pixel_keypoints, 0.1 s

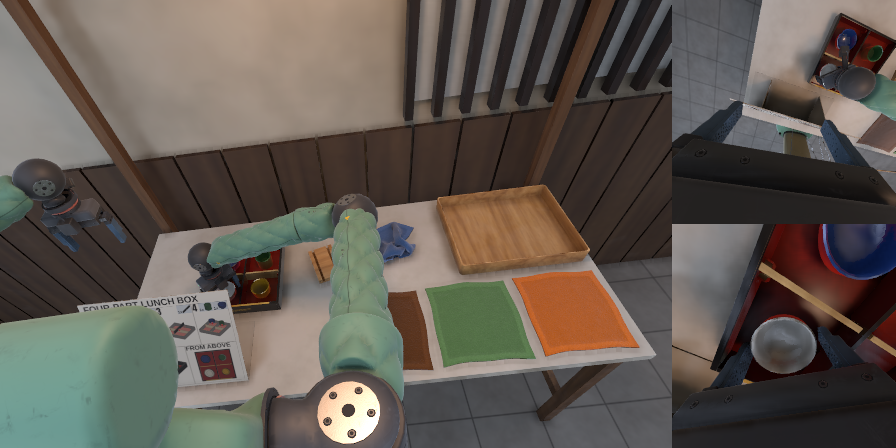R -384 239 1256, 10 67 74, 69 -58 43, 91. L -605 45 921, 10 67 74, 98 -19 3, 110. Base. Camera 1878, -10 -66 -74

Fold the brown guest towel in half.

R376570495375615495401584495 L232476500288517500237532500 B500500500
